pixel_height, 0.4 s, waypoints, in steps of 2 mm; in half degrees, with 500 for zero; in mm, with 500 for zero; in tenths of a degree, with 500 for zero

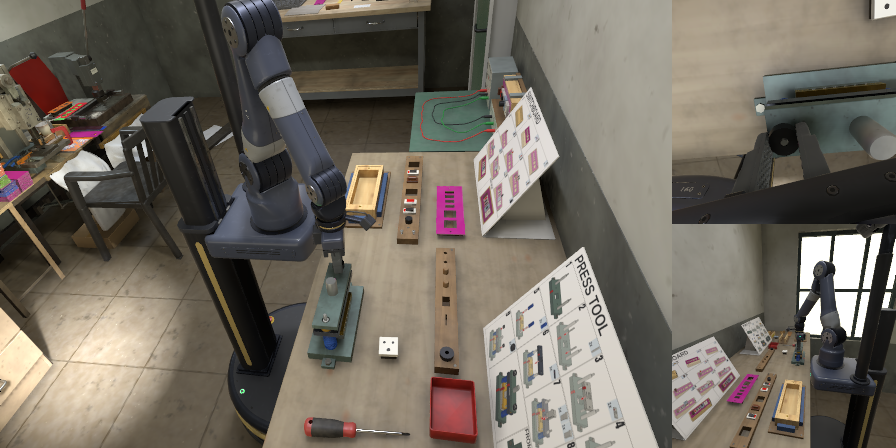R -79 711 738, 0 100 0, 1 0 -100, 27. Base. Camera 1680, -7 62 78, 99 12 0

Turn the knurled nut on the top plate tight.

R337262484500580500510
